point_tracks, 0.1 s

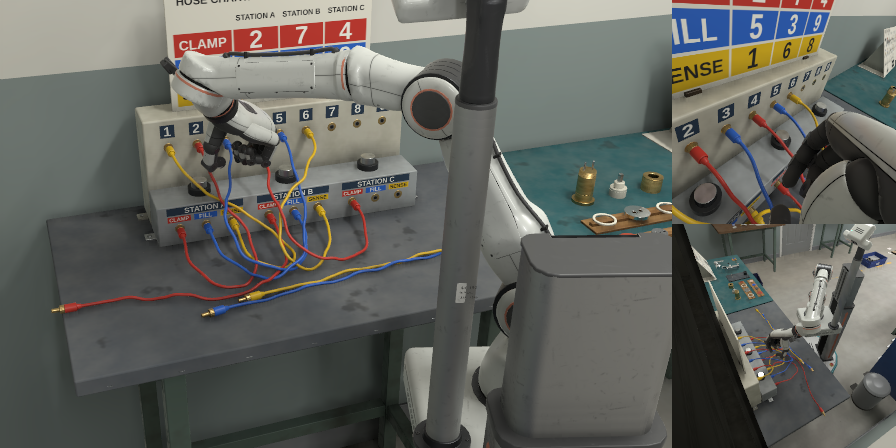R -208 -114 1704, -28 69 66, 73 -29 61, 11, tips 24 44 154, 25 90 157, 9 62 106, -14 57 94, -30 55 85. Base. Camera 926, 2 -87 -49
0: (241.1, 117.0, 1.625)
1: (222.0, 166.6, 1.695)
2: (234.9, 162.6, 1.714)
3: (0.024, 0.044, 0.154)
4: (0.025, 0.090, 0.157)
5: (0.009, 0.062, 0.106)
6: (-0.014, 0.057, 0.094)
7: (-0.030, 0.055, 0.085)
base: (0.000, 0.000, 0.000)

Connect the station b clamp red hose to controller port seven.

0: (225.4, 128.1, 1.597)
1: (205.1, 179.9, 1.660)
2: (217.0, 174.7, 1.683)
7: (-0.031, 0.056, 0.084)
